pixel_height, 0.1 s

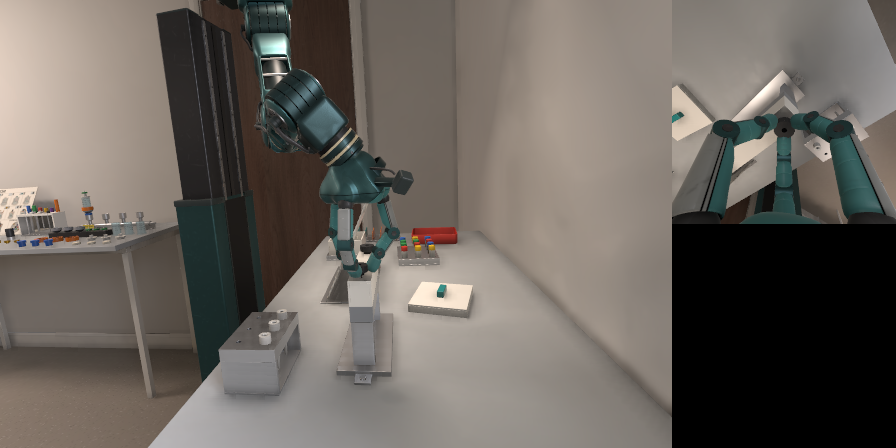R 23 157 528, 0 100 0, -99 0 -14, 19, tips 0 -18 152, 15 9 152, -15 9 151. Base. Camera 317, -1 18 98, 100 7 0

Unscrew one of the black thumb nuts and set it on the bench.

R358263160500456500485t500512494i485492492m514492492 B500500500
